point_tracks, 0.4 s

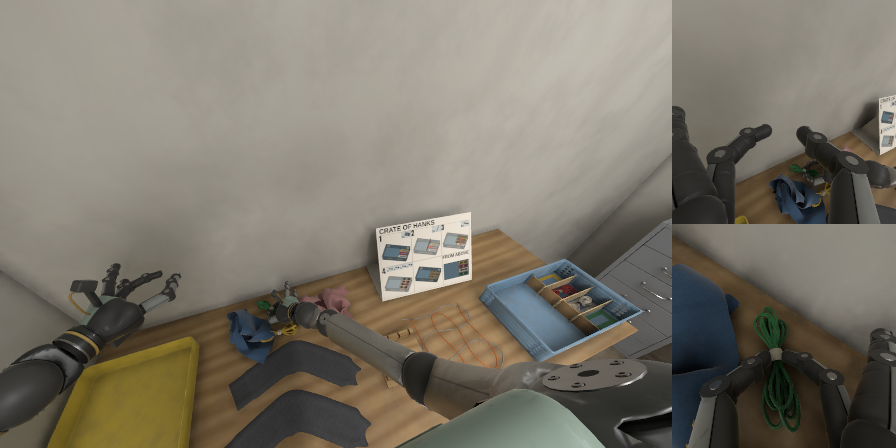R -236 320 863, -64 17 75, 50 -65 58, 9, tips 0 -23 145, 23 95 135, 0 4 145, -23 95 135. L -389 122 506, 17 -46 87, 99 11 -13, 28, tips 0 24 145, 23 -103 129, 0 -22 147, -23 -102 129. Base. Camera 817, 0 -77 -64
0: (289.1, 309.7, 0.773)
1: (271.4, 309.3, 0.855)
2: (276.3, 302.8, 0.871)
3: (0.000, -0.023, 0.145)
4: (0.023, 0.095, 0.135)
5: (0.000, 0.004, 0.145)
6: (-0.023, 0.095, 0.135)
10: (106.3, 322.1, 0.401)
11: (172.0, 278.7, 0.503)
12: (153.3, 275.7, 0.509)
13: (0.000, 0.024, 0.145)
14: (0.023, -0.103, 0.129)
15: (0.000, -0.022, 0.147)
16: (-0.023, -0.102, 0.129)
base: (0.000, 0.000, 0.000)

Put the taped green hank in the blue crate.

0: (292.4, 305.7, 0.739)
1: (274.7, 304.6, 0.824)
2: (278.2, 300.0, 0.835)
3: (0.000, -0.016, 0.143)
4: (0.023, 0.087, 0.141)
5: (0.000, -0.002, 0.142)
6: (-0.023, 0.087, 0.141)
10: (106.7, 321.8, 0.401)
11: (172.2, 278.5, 0.503)
12: (153.6, 275.6, 0.509)
